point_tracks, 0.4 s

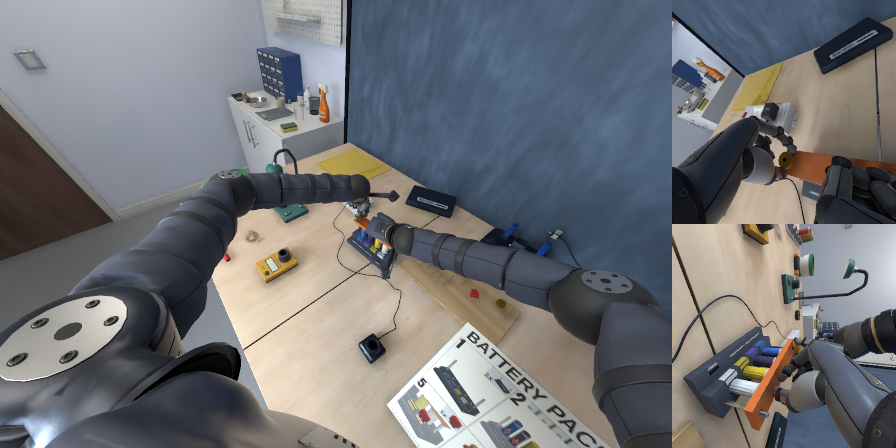R 158 33 770, 39 12 91, -82 -42 40, 2, tips 15 35 124, 16 58 126, 6 44 74, -10 40 66, -21 39 59. L 91 -30 825, 0 70 71, -20 70 -69, 3, tips -1 -34 124, 30 -59 125, 7 -45 70, -10 -42 62, -22 -40 56. Base. Head 29 46. Camera 687, 0 -70 -71
0: (373.7, 229.4, 0.660)
1: (385.0, 234.2, 0.766)
2: (379.2, 231.4, 0.774)
3: (0.015, 0.035, 0.124)
4: (0.016, 0.058, 0.126)
5: (0.006, 0.044, 0.074)
6: (-0.010, 0.040, 0.066)
7: (-0.021, 0.039, 0.059)
10: (363.4, 187.4, 0.739)
11: (360.0, 216.7, 0.817)
12: (360.7, 212.4, 0.833)
13: (-0.001, -0.034, 0.124)
14: (0.030, -0.059, 0.125)
15: (0.007, -0.045, 0.070)
16: (-0.010, -0.042, 0.062)
17: (-0.022, -0.040, 0.056)
base: (0.000, 0.000, 0.000)
head: (0.498, 0.798)

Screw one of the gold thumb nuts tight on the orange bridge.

0: (373.5, 231.1, 0.666)
1: (384.9, 236.1, 0.771)
2: (378.9, 233.2, 0.780)
3: (0.019, 0.034, 0.125)
4: (0.016, 0.060, 0.126)
5: (0.006, 0.044, 0.075)
7: (-0.021, 0.039, 0.060)
10: (363.5, 187.5, 0.742)
11: (359.8, 218.0, 0.815)
12: (361.1, 211.3, 0.839)
13: (0.016, -0.025, 0.124)
14: (0.015, -0.068, 0.125)
15: (0.007, -0.045, 0.069)
17: (-0.021, -0.041, 0.055)
